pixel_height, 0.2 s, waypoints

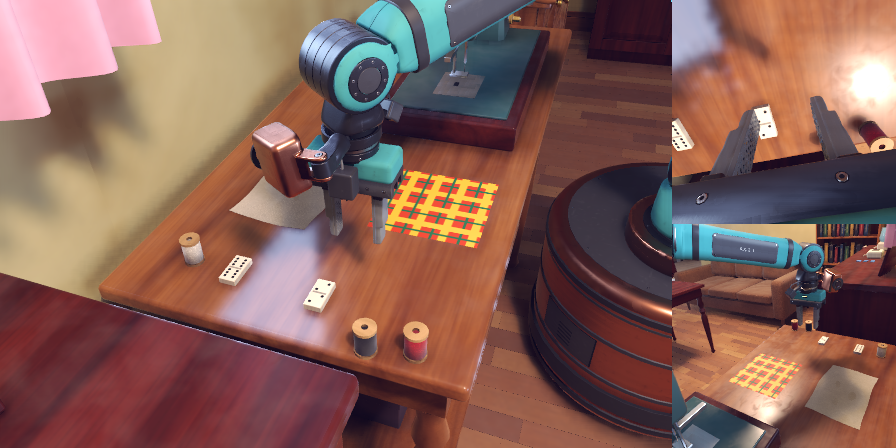R -3 494 623, 1 100 0, 93 -1 -38, 48. Camera 587, -4 61 79, 100 6 0

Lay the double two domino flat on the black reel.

R317275042500500501500
